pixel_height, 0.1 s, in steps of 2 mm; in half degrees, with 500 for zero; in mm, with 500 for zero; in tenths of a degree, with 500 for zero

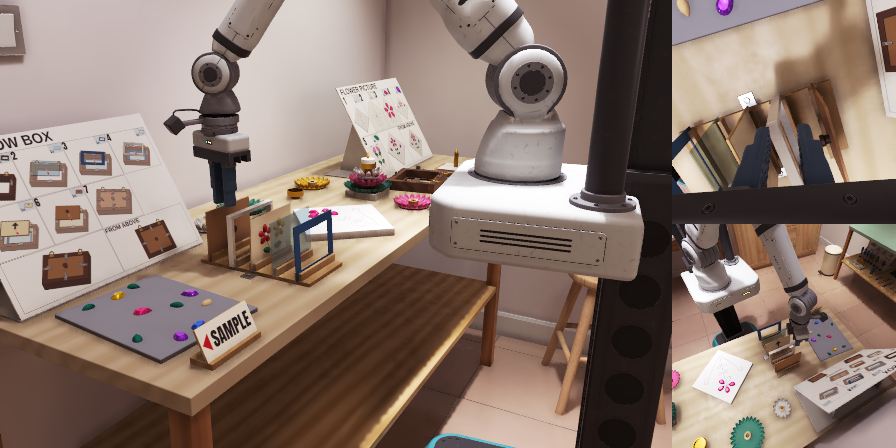R -205 301 1091, 1 100 0, -71 0 70, 23. Base. Camera 1200, 0 31 95, 100 0 0

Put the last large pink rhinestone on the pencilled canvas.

R202205450500508500500 B500500500
